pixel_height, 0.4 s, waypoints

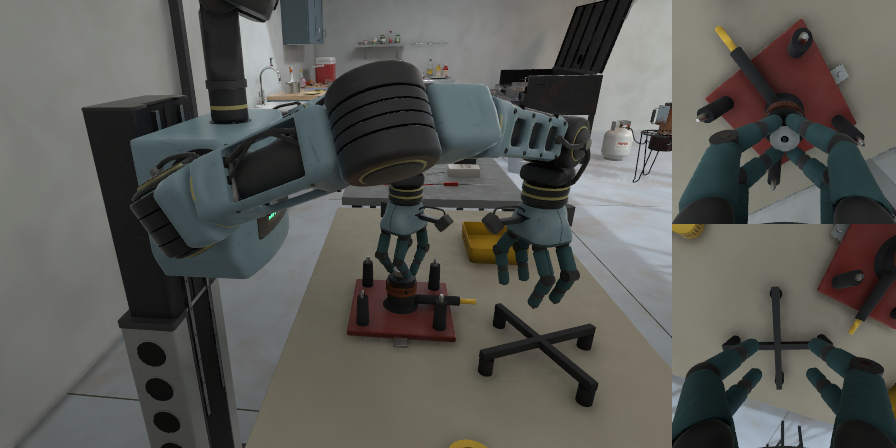R 285 339 569, 0 100 0, -29 0 96, 51, tips 19 -33 131, 19 33 131, -19 33 131, -19 -33 131. L 115 383 715, -1 100 0, -69 0 -73, 3, tips 20 9 130, 19 -10 129, -19 -8 129, -19 9 129. Base. Camera 474, -1 38 93, 100 2 0

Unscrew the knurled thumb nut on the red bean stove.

R528285135500500500501i500501500m500501500r500500500 L401266093500390499497t499492496i500512494m500512494r500488494 B500500500
